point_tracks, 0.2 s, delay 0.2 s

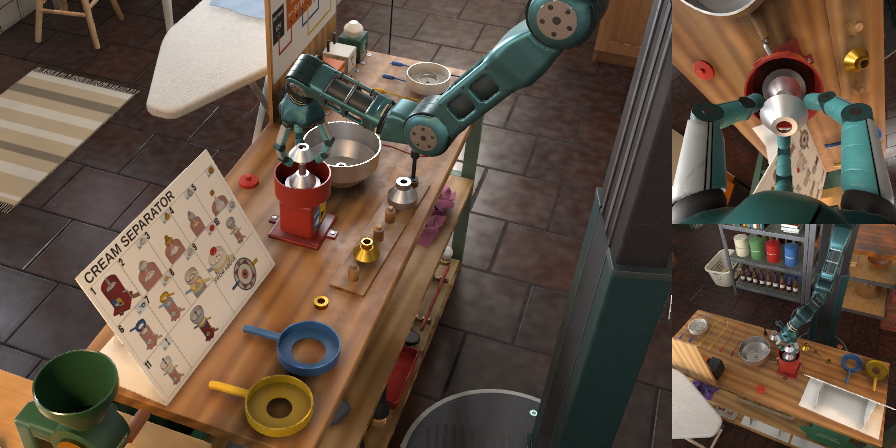R -71 -152 1835, -1 76 65, 20 64 -74, 55, tips 0 -35 152, 31 18 153, -32 18 153. Base. Camera 1290, 1 -76 -65
0: (300.8, 104.4, 1.757)
1: (298.7, 142.0, 1.862)
2: (304.8, 162.3, 1.807)
3: (0.000, -0.035, 0.152)
4: (0.031, 0.018, 0.153)
5: (-0.032, 0.018, 0.153)
base: (0.000, 0.000, 0.000)

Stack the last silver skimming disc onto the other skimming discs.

0: (301.3, 123.1, 1.786)
1: (299.6, 161.0, 1.887)
2: (304.4, 177.5, 1.842)
3: (0.000, -0.031, 0.151)
4: (0.025, 0.015, 0.151)
5: (-0.026, 0.016, 0.151)
